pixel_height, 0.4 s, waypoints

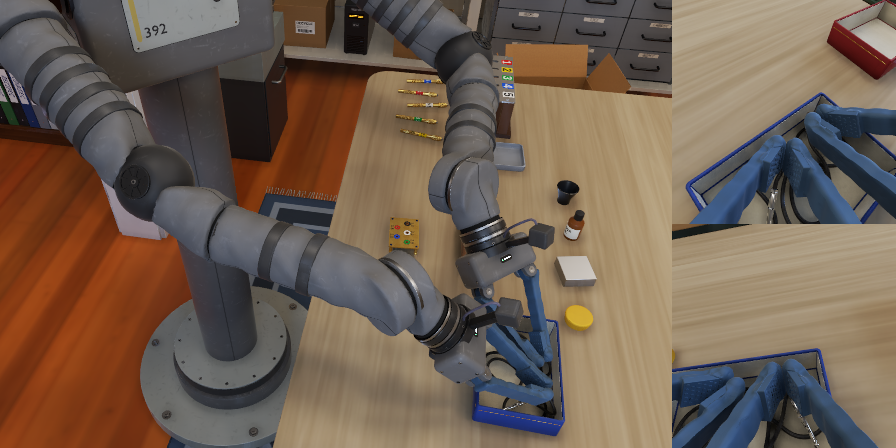R 266 696 401, 78 60 -15, -19 0 -98, 0. L 276 696 452, 39 63 -67, -86 -1 -51, 0. Camera 742, 0 70 71, 100 -1 0

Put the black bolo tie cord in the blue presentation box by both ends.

R537388046500500500511 L536354046500500500511
